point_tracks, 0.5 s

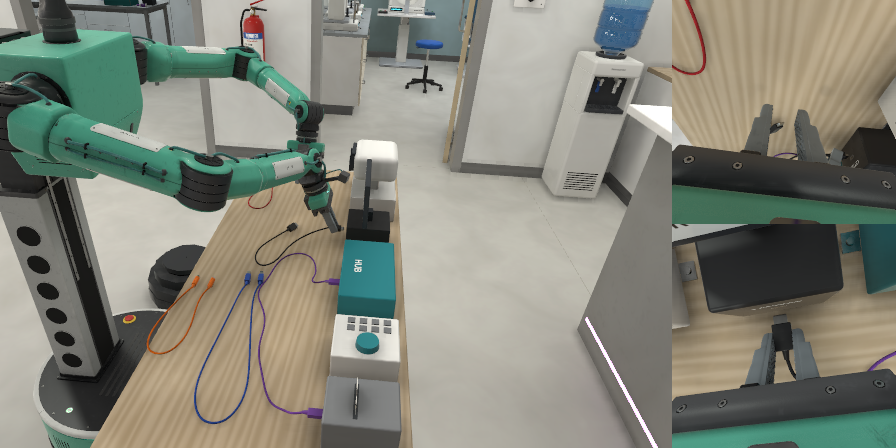R -7 6 1352, 36 81 46, -8 52 -85, 19. L -103 -137 1479, -10 98 20, 98 13 -13, 25. Base. Camera 1573, 4 -85 -52
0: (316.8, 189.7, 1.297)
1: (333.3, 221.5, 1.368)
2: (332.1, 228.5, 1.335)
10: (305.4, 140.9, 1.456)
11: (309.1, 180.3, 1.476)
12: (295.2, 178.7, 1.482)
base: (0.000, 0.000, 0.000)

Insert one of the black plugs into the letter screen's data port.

0: (322.8, 190.3, 1.295)
1: (339.7, 223.4, 1.358)
2: (339.1, 227.1, 1.341)
10: (305.3, 140.8, 1.456)
11: (309.0, 180.1, 1.476)
12: (295.1, 178.5, 1.482)
